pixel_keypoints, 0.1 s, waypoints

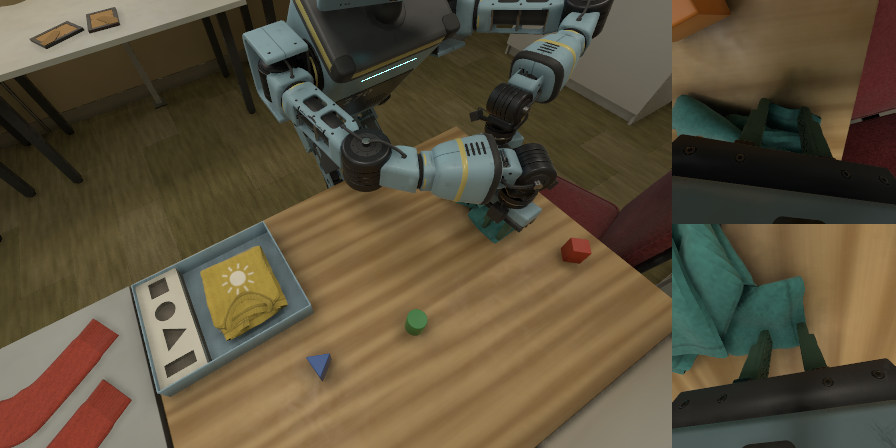R 378 12 799, 6 56 83, 56 67 -49, 31. L 400 -134 897, 9 64 76, 98 -19 4, 35. Base. Camera 1456, -6 -56 -83

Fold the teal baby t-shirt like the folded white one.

R674460506647497503662516508 L659369502655422502638428503 B500500500
